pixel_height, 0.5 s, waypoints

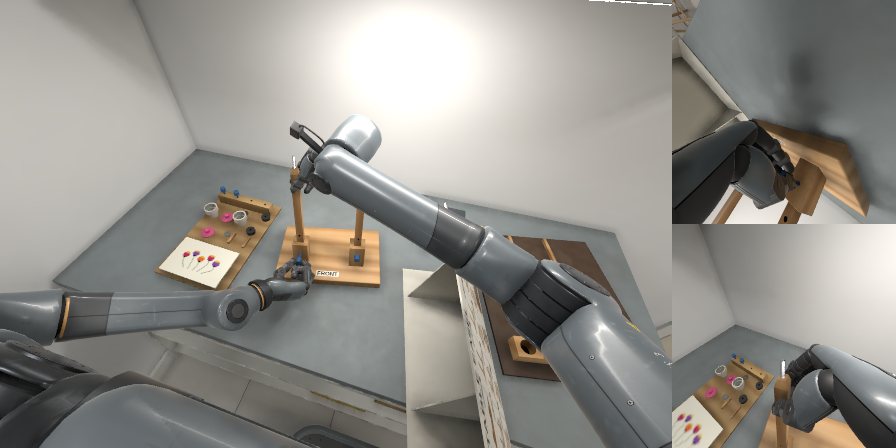R -90 428 495, -59 80 -9, 7 17 98, 11, tips 17 34 123, 25 62 126, 6 62 124, -13 54 121. L -100 616 402, 13 18 98, -85 -48 20, 3, tips 17 -36 122, 24 -54 124, 6 -57 124, -14 -43 56. Base. Head 17 49. Camera 685, 0 75 66, 100 0 0

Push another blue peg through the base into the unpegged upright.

R296187248499501499490t508543475i497467483m500484493r500500499 L297255065498499500497t507459475i498524487m500523486r500500500 B500500500 E500500
